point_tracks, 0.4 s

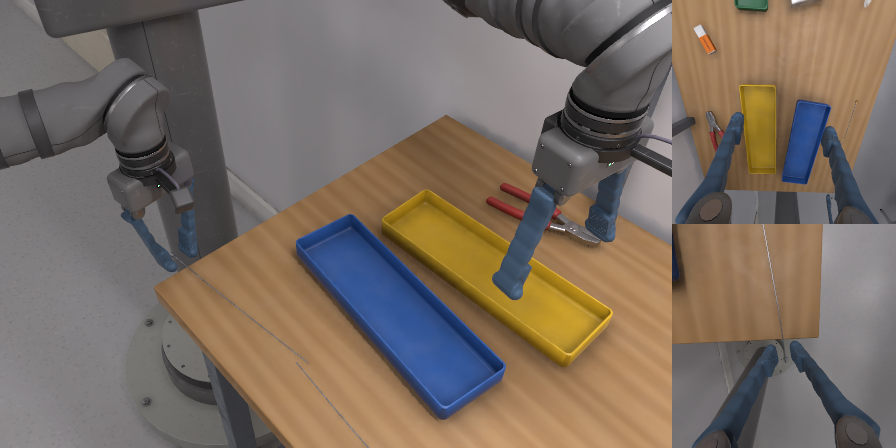R -227 41 925, 7 74 67, -67 53 -51, 20. L 226 30 667, 2 70 71, -83 40 -38, 120. Camera 691, -2 -71 -71
0: (154.4, 186.8, 0.845)
1: (187.0, 244.4, 0.936)
2: (164.5, 259.9, 0.915)
10: (585.4, 162.9, 0.581)
11: (505.3, 282.7, 0.640)
12: (601.5, 224.9, 0.694)

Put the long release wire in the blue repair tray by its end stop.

0: (150.7, 187.1, 0.852)
1: (183.5, 244.4, 0.943)
2: (160.8, 259.5, 0.922)
10: (585.4, 162.9, 0.581)
11: (505.2, 282.8, 0.640)
12: (601.5, 225.0, 0.693)
